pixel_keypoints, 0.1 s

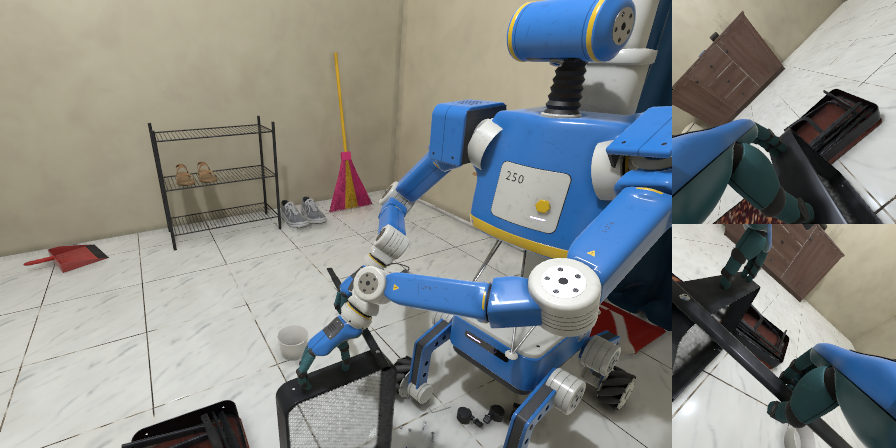R 48 243 1024, 0 92 39, -96 11 -25, 17, tips 15 31 124, 21 62 126, 4 63 125. L -21 315 807, -1 92 40, 89 -18 43, 78, tips 15 0 124, 21 -93 126, 4 -93 125. Base. Camera 983, 0 -92 -40

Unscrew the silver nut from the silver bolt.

R519576502524633500514635503t500504500i500495500m500495500 L490657503511712505468739502t501501500i500500500m500500501 B500500500
